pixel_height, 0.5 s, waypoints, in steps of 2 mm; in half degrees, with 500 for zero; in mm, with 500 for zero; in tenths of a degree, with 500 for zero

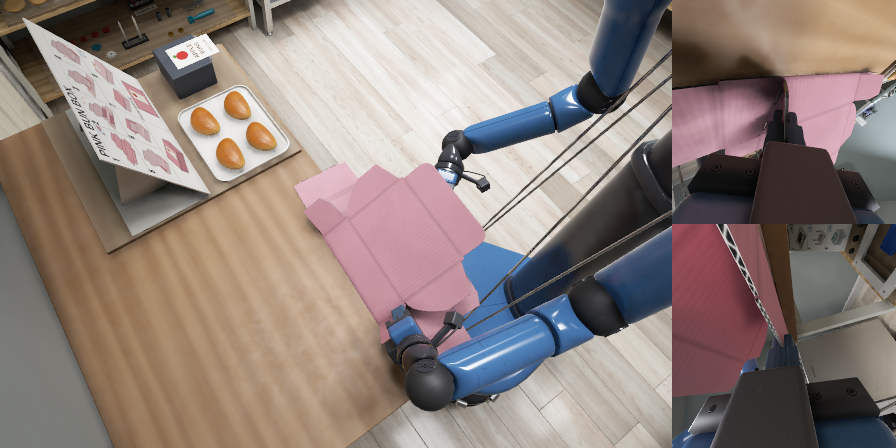R 232 953 482, -37 11 -92, 10 99 7, 3. L 151 921 264, -5 71 70, -55 -60 58, 7. Base. Camera 1866, 2 89 45, 100 -2 0

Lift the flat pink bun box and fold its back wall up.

R427225457498501499497 L403316476556475502493 B500500500
